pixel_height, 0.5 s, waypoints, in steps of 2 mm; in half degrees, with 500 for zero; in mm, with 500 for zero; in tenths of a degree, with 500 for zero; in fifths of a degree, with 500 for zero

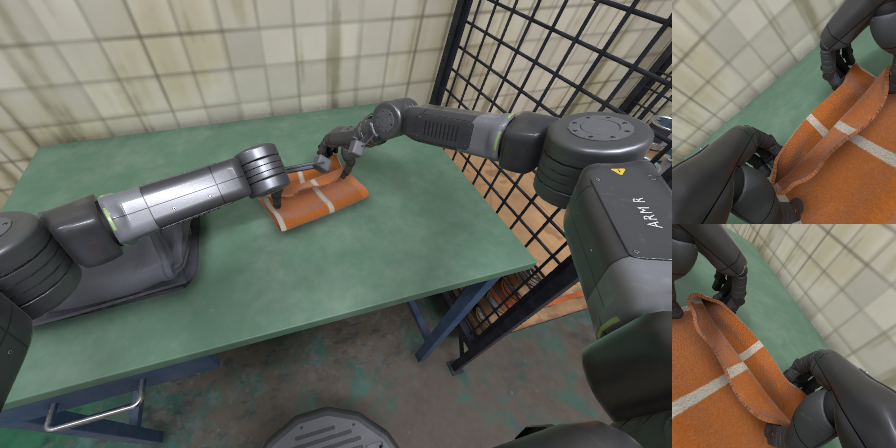R 5 477 578, -12 99 8, -80 -15 58, 41, tips 15 19 124, 21 74 125, 4 74 125, -12 75 121, -28 77 109. L -131 478 482, -4 99 13, 28 14 -95, 41, tips 15 -19 124, 21 -74 125, 4 -74 126, -13 -75 122, -27 -77 110. Base. Head -14 46. Camera 1335, 1 77 64, 100 -2 0

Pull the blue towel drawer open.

R318150434507499509499t500500500i500500500m500500500r500500500l499500500 L260173434511500503499t500500500i500500500m500500500r500500500l500500500 B500500500
